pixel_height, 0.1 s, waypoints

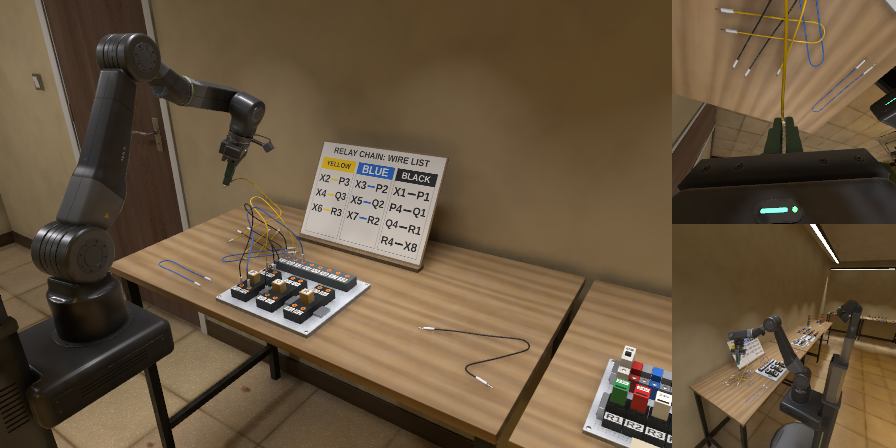R -344 463 1445, -39 92 4, -8 0 -100, 5. Base. Camera 677, -2 39 92, 100 5 0

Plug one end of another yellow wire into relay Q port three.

R222165260503451479496 B500500500
